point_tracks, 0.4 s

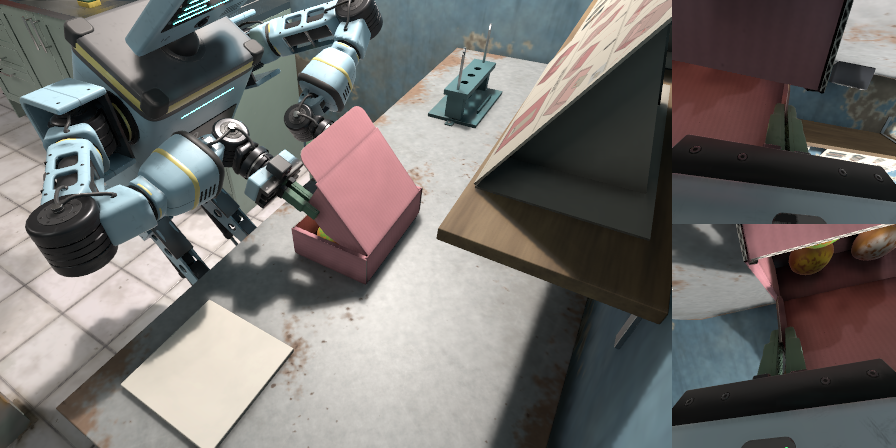R -40 -27 805, 79 61 -9, 52 -58 62, 6. L 93 -140 953, 83 47 -30, 55 -59 59, 2. Camera 657, -3 -74 -67
0: (263.7, 169.8, 0.816)
1: (309.7, 212.5, 0.797)
2: (317.5, 204.6, 0.813)
10: (332.1, 137.4, 0.989)
11: (379.9, 157.0, 0.960)
12: (375.0, 162.1, 0.946)

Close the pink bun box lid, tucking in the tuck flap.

0: (247.1, 149.8, 0.799)
1: (288.5, 199.8, 0.786)
2: (300.5, 189.4, 0.816)
10: (332.4, 137.8, 0.989)
11: (380.2, 157.7, 0.961)
12: (375.9, 162.3, 0.949)
